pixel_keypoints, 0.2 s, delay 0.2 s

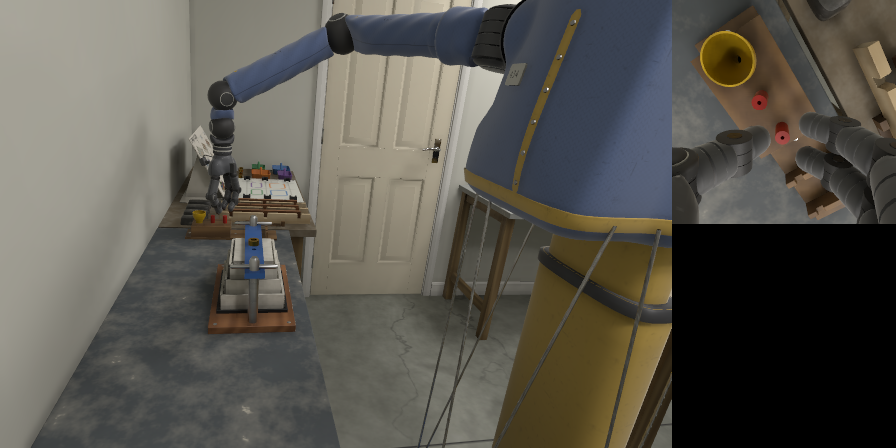R -379 -60 1441, -8 93 35, 41 -29 87, 21, tips 0 -23 176, 15 21 178, -15 21 178. Camera 551, 9 -94 -33

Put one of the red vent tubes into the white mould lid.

R387420499384474502390470496t500500500i500500500m500500500
